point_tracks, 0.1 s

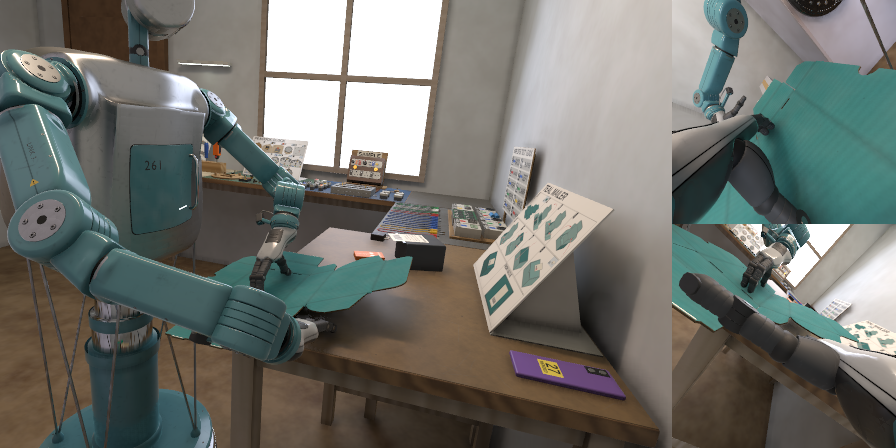R -61 243 612, 2 90 43, 44 -40 80, 96, tips 122 1 32, 27 143 97, 5 153 102. L -137 147 857, 9 98 18, 26 -19 94, 96, tips 15 37 106, 22 -130 107, 4 -131 108. Base. Camera 1152, 8 -97 -23
0: (291.3, 315.7, 0.560)
1: (276.3, 404.2, 0.565)
2: (314.4, 351.4, 0.659)
3: (0.122, 0.001, 0.032)
4: (0.027, 0.143, 0.097)
5: (0.005, 0.153, 0.102)
10: (267.1, 236.6, 0.836)
11: (283.6, 280.4, 0.912)
12: (261.9, 299.1, 0.802)
13: (0.015, 0.037, 0.106)
14: (0.022, -0.130, 0.107)
15: (0.004, -0.131, 0.108)
base: (0.000, 0.000, 0.000)

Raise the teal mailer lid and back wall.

0: (298.8, 306.8, 0.590)
1: (284.6, 390.9, 0.596)
2: (319.9, 342.1, 0.689)
5: (0.004, 0.153, 0.102)
10: (266.9, 239.4, 0.837)
11: (283.3, 282.4, 0.914)
12: (261.5, 301.9, 0.805)
13: (0.017, 0.035, 0.107)
14: (0.022, -0.129, 0.108)
15: (0.006, -0.130, 0.109)
